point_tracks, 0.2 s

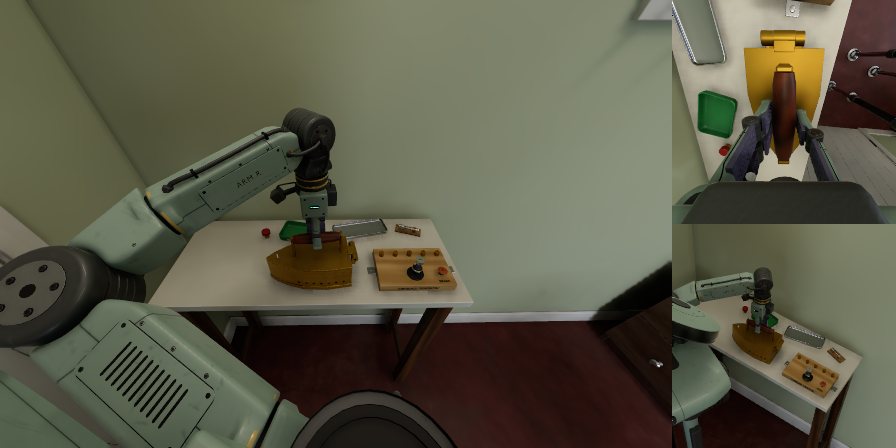R -47 31 541, 0 75 66, 12 65 -75, 28. Base. Camera 519, 0 -75 -66
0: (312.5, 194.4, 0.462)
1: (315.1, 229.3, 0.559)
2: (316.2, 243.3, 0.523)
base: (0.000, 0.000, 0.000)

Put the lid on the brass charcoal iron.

0: (312.5, 194.9, 0.462)
1: (315.0, 227.4, 0.565)
2: (316.5, 246.1, 0.517)
